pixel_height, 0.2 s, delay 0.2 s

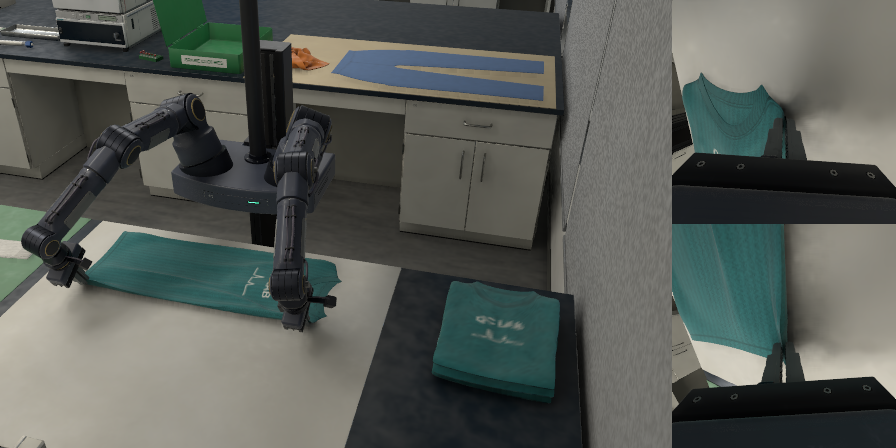R -684 1105 1475, 13 87 48, -22 50 -84, 4. L -74 1104 1308, 13 86 49, -22 51 -83, 4. Base. Camera 1128, 0 53 85, 100 0 0

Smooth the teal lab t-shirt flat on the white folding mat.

R082278025500500500499 L304319024500500500496 B500500500
